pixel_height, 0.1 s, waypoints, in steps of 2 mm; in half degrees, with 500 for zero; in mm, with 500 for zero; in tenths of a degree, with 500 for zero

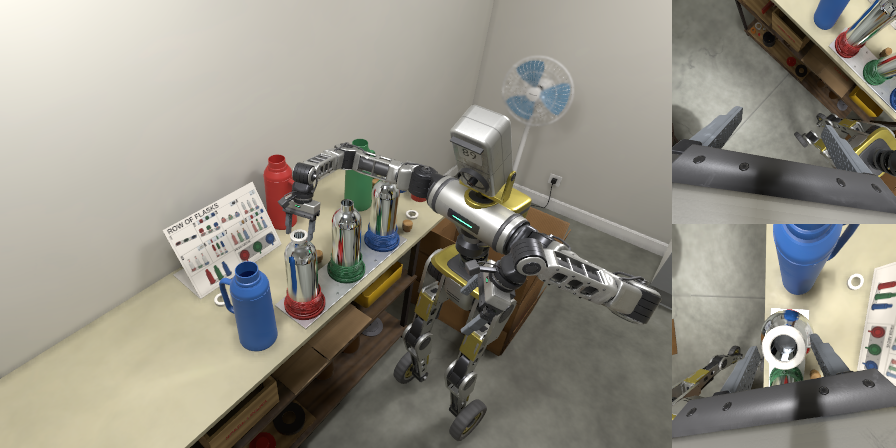R -120 964 1102, -11 97 -24, -90 1 44, 70. L 308 827 675, -41 91 9, 20 0 98, 110. Base. Camera 2106, 0 64 77, 100 0 0

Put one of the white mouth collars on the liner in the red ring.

R298232571501499500504 L466308640501500500500 B500500500
